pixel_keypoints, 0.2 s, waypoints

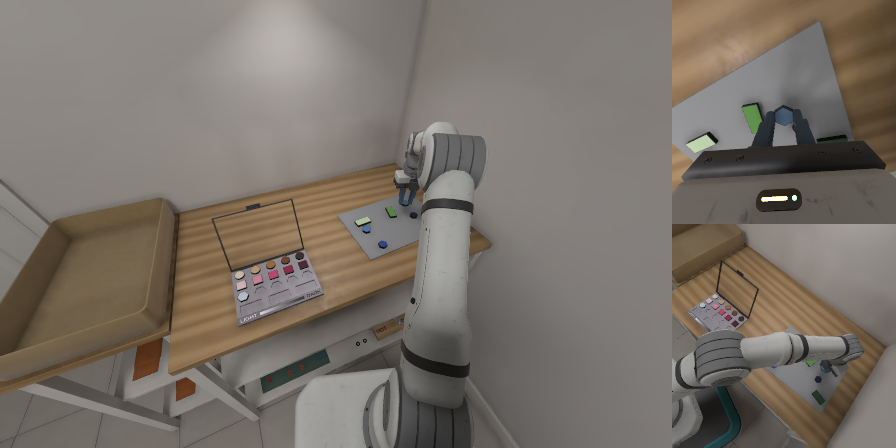R 263 -88 903, -1 72 69, 100 -5 7, 26. Base. Camera 1408, 0 -73 -69

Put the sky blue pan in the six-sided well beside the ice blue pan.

R567422459556465463565464462 B500500500
